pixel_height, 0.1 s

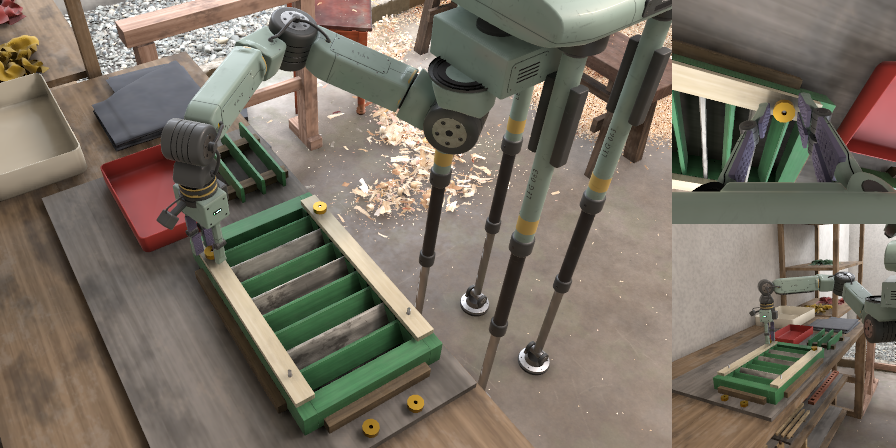R -235 878 820, 0 100 0, -74 0 67, 35. Base. Camera 981, 0 71 71, 100 0 0

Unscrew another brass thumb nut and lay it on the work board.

R210247103500560500500 B500500500
